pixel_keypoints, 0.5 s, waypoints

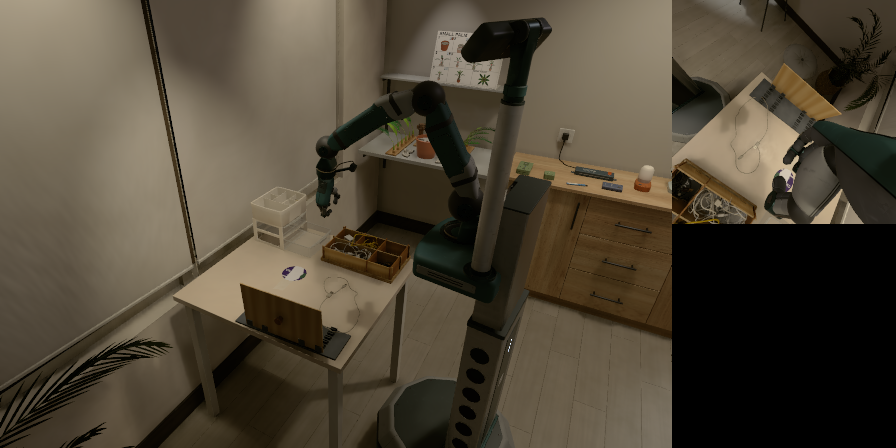R -11 -57 1610, 29 44 85, -49 83 -26, 11, tips 18 29 106, 18 65 108, 6 43 74. Base. Camera 1151, 0 -86 -51

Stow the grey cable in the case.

R486479571509512529500519543t500500499i500500500m500500500 B500500500
